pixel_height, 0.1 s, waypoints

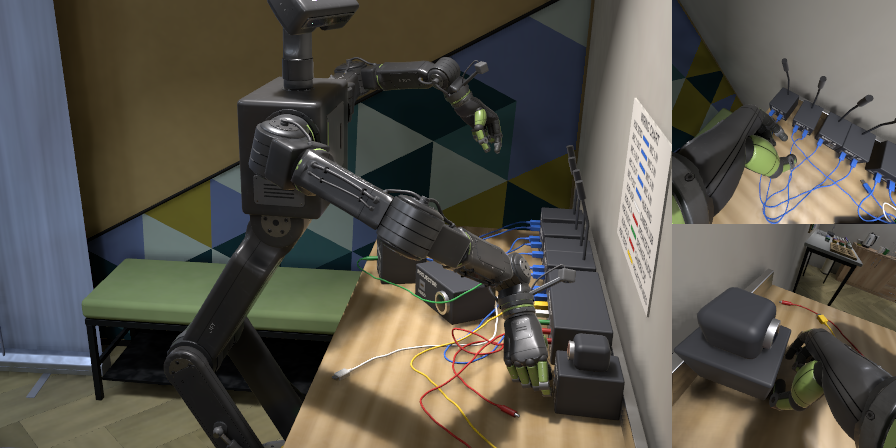R 382 771 1214, 36 93 -9, -23 -1 -97, 21, tips 17 21 106, 17 72 107, 6 44 74, -10 40 66, -22 39 59. L 392 503 1908, 18 83 -52, -75 -23 -62, 13, tips 15 -27 124, 15 -67 125, 7 -43 74, -10 -40 66, -21 -39 60. Base. Camera 794, 0 35 94, 100 0 0

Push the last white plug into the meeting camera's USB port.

R526358074501529501496t500503500i500495499m500500499l500500500 L490146292500501500499t500501500i500499500m500500500l500500500 B500500499
